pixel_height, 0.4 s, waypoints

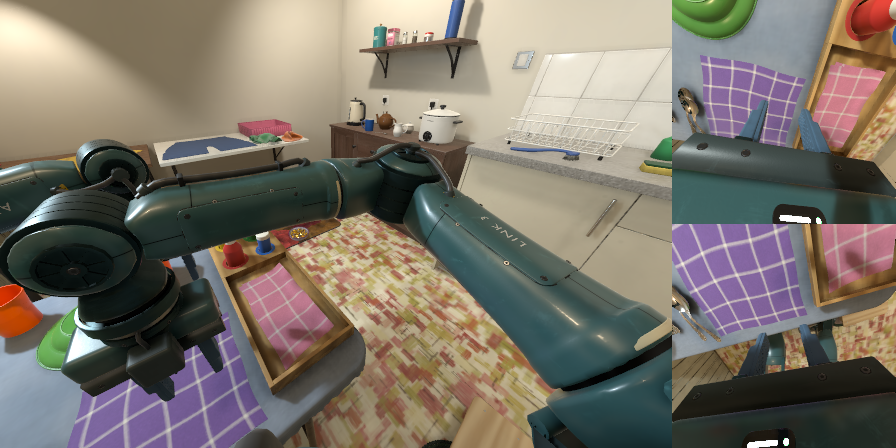R -179 309 131, 1 100 0, 83 -1 56, 44. L -289 306 285, -1 100 1, 82 0 57, 44. Base. Camera 470, 0 55 84, 100 0 0

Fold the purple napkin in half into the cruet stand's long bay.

R174382168499501501500 L164280170499500500500
